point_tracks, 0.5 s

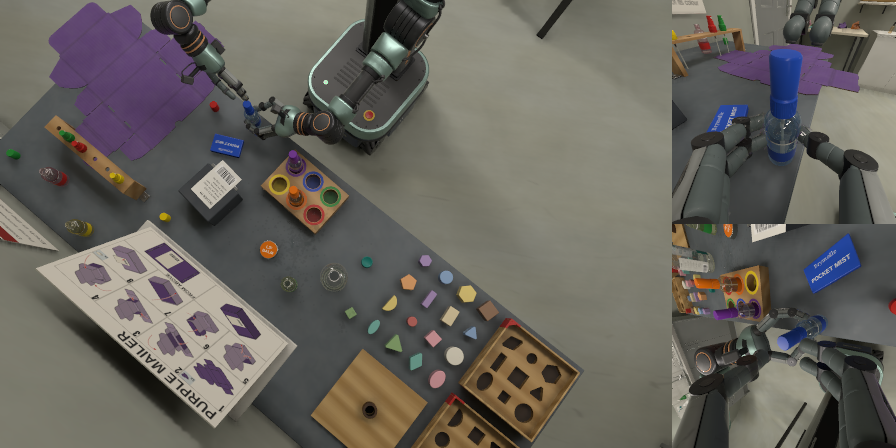R -250 -334 1213, 48 51 72, -61 -39 69, 34, tips 0 -26 146, 12 25 147, -12 25 147. L -224 -299 1314, -87 -23 45, 33 -93 17, 29, tips 0 22 144, 12 -25 147, -12 -24 146. Base. Camera 1303, 0 -17 -99
0: (205.6, 56.3, 1.127)
1: (242.2, 94.2, 1.195)
2: (232.3, 89.9, 1.232)
3: (0.000, -0.026, 0.146)
4: (0.012, 0.025, 0.147)
5: (-0.012, 0.025, 0.147)
10: (289.6, 120.8, 1.260)
11: (257.1, 107.2, 1.318)
12: (250.7, 122.9, 1.310)
13: (0.000, 0.022, 0.144)
14: (0.012, -0.025, 0.147)
15: (-0.012, -0.024, 0.146)
base: (0.000, 0.000, 0.000)

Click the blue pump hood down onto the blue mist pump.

0: (205.6, 56.2, 1.127)
1: (242.2, 94.2, 1.195)
2: (232.4, 89.9, 1.232)
10: (289.8, 121.2, 1.262)
11: (256.4, 109.9, 1.319)
12: (251.9, 121.0, 1.313)
13: (0.000, -0.007, 0.130)
14: (0.012, 0.001, 0.136)
15: (-0.012, 0.001, 0.137)
